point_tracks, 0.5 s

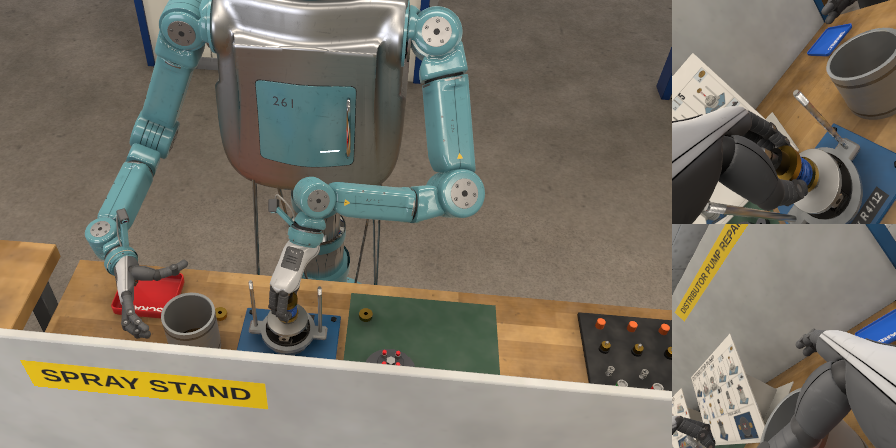R -309 138 1320, 96 24 -14, -27 68 -68, 96, tips 15 -36 106, 21 130 107, 4 130 108. L -92 153 1348, -1 70 71, 36 -66 66, 29, tips 16 -24 124, 24 -68 126, 6 -67 125. Base. Camera 1190, 1 -70 -71
0: (112.2, 280.4, 1.337)
1: (183.6, 274.2, 1.359)
2: (156.9, 320.5, 1.280)
3: (0.015, -0.036, 0.106)
4: (0.021, 0.130, 0.107)
5: (0.004, 0.130, 0.108)
10: (284.0, 261.5, 1.262)
11: (292.0, 293.7, 1.364)
12: (281.8, 312.4, 1.332)
13: (0.016, -0.024, 0.124)
14: (0.024, -0.068, 0.126)
15: (0.006, -0.067, 0.125)
base: (0.000, 0.000, 0.000)

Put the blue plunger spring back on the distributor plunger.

0: (116.0, 283.8, 1.344)
1: (186.9, 277.2, 1.366)
2: (160.6, 323.8, 1.288)
3: (0.015, -0.028, 0.113)
4: (0.021, 0.121, 0.114)
5: (0.004, 0.122, 0.115)
10: (284.1, 262.1, 1.263)
11: (290.5, 297.0, 1.359)
12: (283.4, 310.2, 1.337)
13: (0.016, -0.030, 0.123)
14: (0.024, -0.065, 0.125)
15: (0.006, -0.065, 0.124)
